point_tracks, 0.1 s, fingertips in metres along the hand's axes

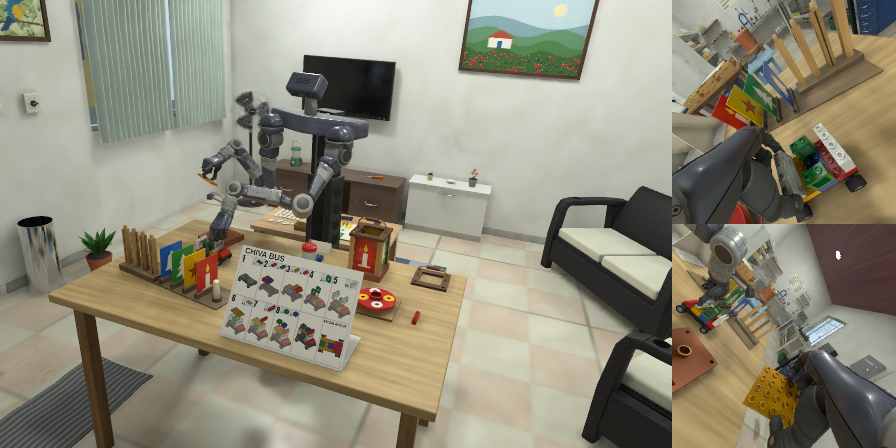R -629 -218 2250, -44 90 5, -26 -7 -96, 36, tips 15 12 112, 15 81 112, 6 45 62, -10 43 56, -22 42 51. L -501 81 1948, -7 93 37, 31 -33 89, 39, tips 16 -10 124, 15 -83 125, 6 -45 62, -10 -43 56, -22 -42 51. Base. Camera 906, 6 -93 -37
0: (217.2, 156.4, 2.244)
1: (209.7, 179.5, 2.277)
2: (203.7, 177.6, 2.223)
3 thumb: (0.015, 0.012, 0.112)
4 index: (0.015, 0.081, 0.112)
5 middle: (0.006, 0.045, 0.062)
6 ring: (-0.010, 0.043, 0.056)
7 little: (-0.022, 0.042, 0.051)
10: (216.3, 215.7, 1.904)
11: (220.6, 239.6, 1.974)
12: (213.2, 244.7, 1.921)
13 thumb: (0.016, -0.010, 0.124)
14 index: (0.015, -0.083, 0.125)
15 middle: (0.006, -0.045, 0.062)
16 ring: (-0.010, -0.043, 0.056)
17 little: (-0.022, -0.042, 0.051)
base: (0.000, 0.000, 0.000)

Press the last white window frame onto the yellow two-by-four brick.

0: (217.1, 156.4, 2.244)
1: (208.9, 179.2, 2.269)
2: (204.5, 177.9, 2.231)
3 thumb: (0.016, 0.026, 0.110)
4 index: (0.017, 0.068, 0.108)
5 middle: (0.006, 0.045, 0.063)
10: (216.4, 216.1, 1.904)
11: (219.7, 240.6, 1.967)
12: (214.2, 244.4, 1.928)
13 thumb: (0.017, -0.032, 0.121)
14 index: (0.017, -0.061, 0.122)
16 ring: (-0.010, -0.043, 0.055)
17 little: (-0.021, -0.041, 0.051)
